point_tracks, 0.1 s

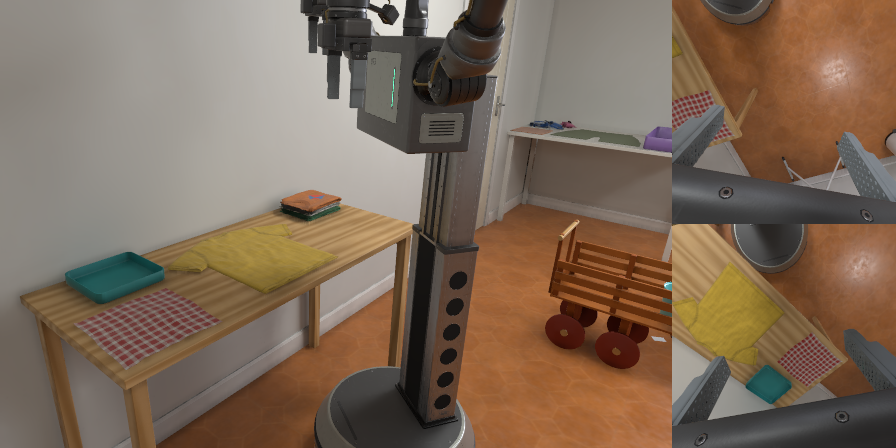R -39 -421 1174, -4 93 35, 31 35 -88, 110. L 14 -218 831, -4 93 36, 31 35 -88, 110. Base. Camera 692, 3 -93 -36
0: (319.9, -7.2, 1.131)
1: (311.4, 47.0, 1.231)
2: (326.6, 48.7, 1.116)
10: (346.2, 18.6, 0.788)
11: (356.4, 99.8, 0.773)
12: (331.5, 90.8, 0.888)
base: (0.000, 0.000, 0.000)

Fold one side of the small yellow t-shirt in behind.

0: (314.3, -5.9, 1.127)
1: (306.7, 48.4, 1.228)
2: (321.5, 50.2, 1.113)
10: (338.5, 21.0, 0.785)
11: (349.5, 102.6, 0.771)
12: (325.3, 93.2, 0.886)
base: (0.045, 0.000, -0.003)
